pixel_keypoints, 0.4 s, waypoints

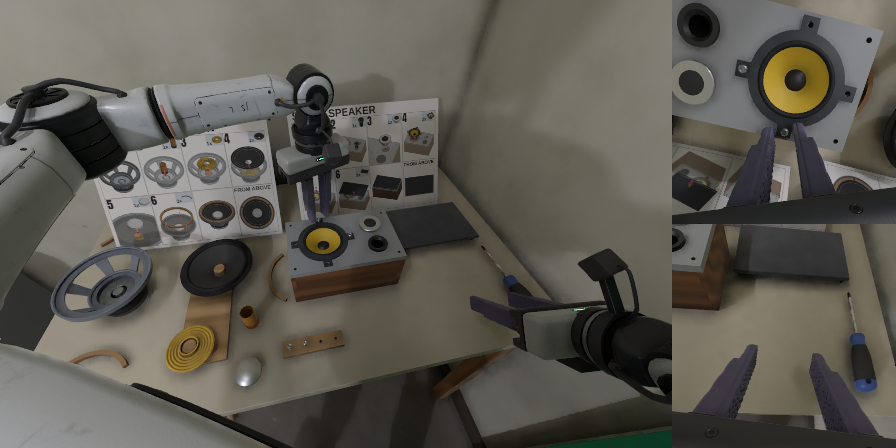R 283 138 458, -7 8 99, 99 -7 7, 60. L -40 -25 582, 0 69 72, -84 40 -38, 22. Base. Head 18 46. Camera 539, 0 -70 -72

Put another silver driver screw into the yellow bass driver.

R720645500 L469445303467530323480510346 B500500500 E500500
